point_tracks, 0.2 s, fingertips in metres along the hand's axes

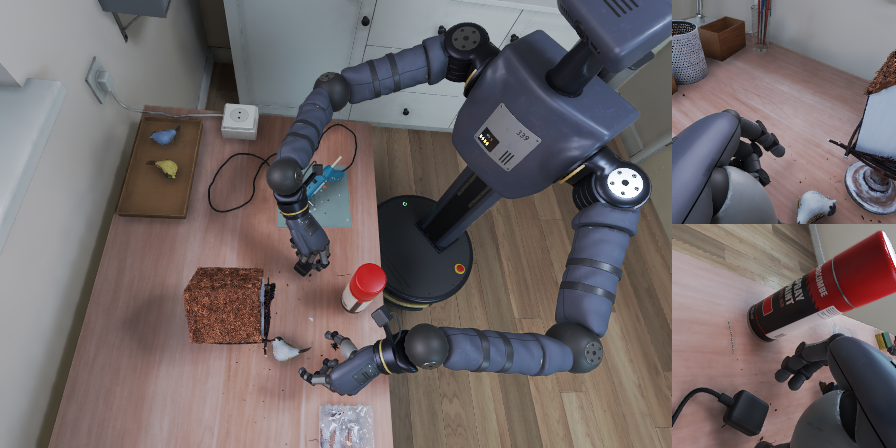R -73 72 859, -29 57 77, 77 62 -17, 56, tips 15 11 124, 24 82 125, 6 83 125, -10 40 66, -21 39 60. L -37 259 701, -63 -5 78, 58 -70 42, 47, tips 15 -5 125, 15 -89 125, 6 -44 74, -10 -40 66, -21 -39 59. Camera 908, 13 -42 -90
0: (317.6, 224.7, 0.767)
1: (293.5, 243.0, 0.865)
2: (317.0, 262.8, 0.852)
3 thumb: (0.015, 0.011, 0.124)
4 index: (0.024, 0.082, 0.125)
5 middle: (0.006, 0.083, 0.125)
6 ring: (-0.010, 0.040, 0.066)
7 little: (-0.021, 0.039, 0.060)
10: (357.1, 377.1, 0.608)
11: (326.4, 339.3, 0.715)
12: (306.0, 367.8, 0.687)
13 thumb: (0.015, -0.005, 0.125)
14 index: (0.015, -0.089, 0.125)
15 middle: (0.006, -0.044, 0.074)
16 ring: (-0.010, -0.040, 0.066)
17 little: (-0.021, -0.039, 0.059)

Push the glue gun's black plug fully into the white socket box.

0: (318.3, 227.3, 0.770)
1: (293.8, 245.5, 0.868)
2: (317.8, 265.1, 0.855)
5 middle: (0.007, 0.083, 0.125)
7 little: (-0.021, 0.039, 0.059)
10: (344.9, 381.9, 0.648)
11: (314.8, 343.8, 0.751)
12: (295.8, 371.8, 0.724)
13 thumb: (0.015, -0.004, 0.125)
16 ring: (-0.010, -0.040, 0.067)
17 little: (-0.022, -0.039, 0.060)
